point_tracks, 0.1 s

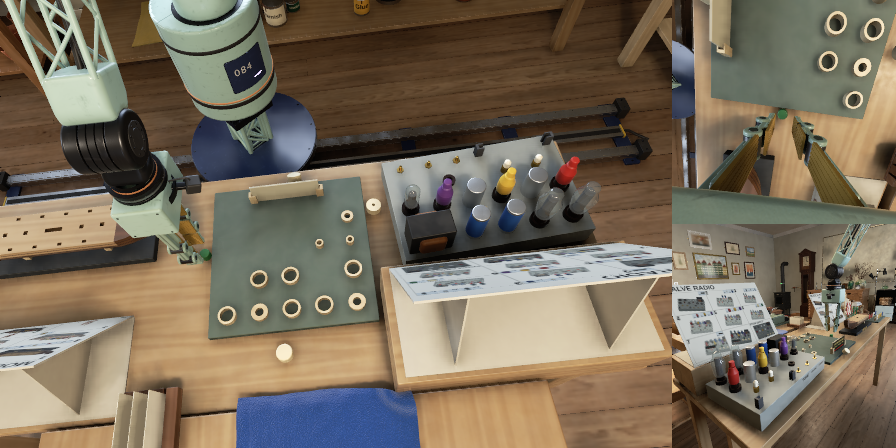R -294 47 924, 7 48 88, 10 87 -48, 35. Base. Camera 880, -8 -47 -88
0: (168.2, 217.5, 0.818)
1: (192.1, 234.3, 0.937)
2: (190.6, 258.2, 0.910)
base: (0.000, 0.000, 0.000)

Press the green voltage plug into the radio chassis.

0: (171.2, 219.2, 0.830)
1: (194.5, 235.6, 0.948)
2: (193.0, 259.2, 0.922)
